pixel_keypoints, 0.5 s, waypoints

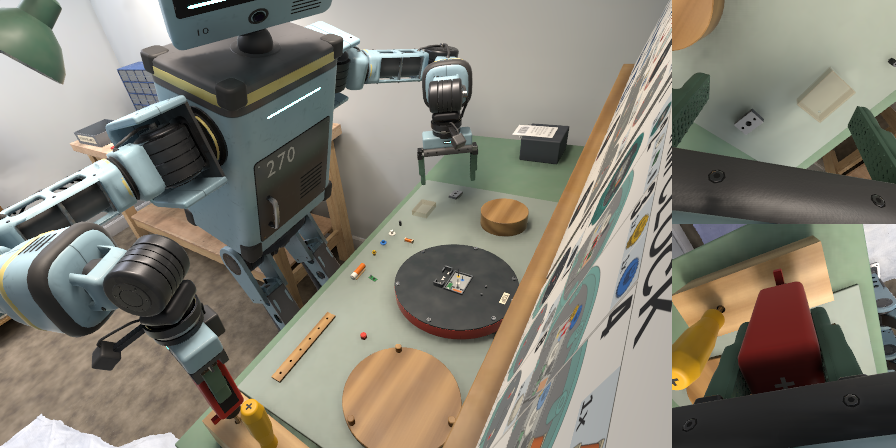R -177 226 565, 17 81 56, -70 -31 65, 42. L 283 -119 1001, 18 81 56, -97 7 22, 110. Base. Camera 651, -18 -80 -57

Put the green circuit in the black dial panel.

R345653502393763484362709519 L609363501584432501636425501
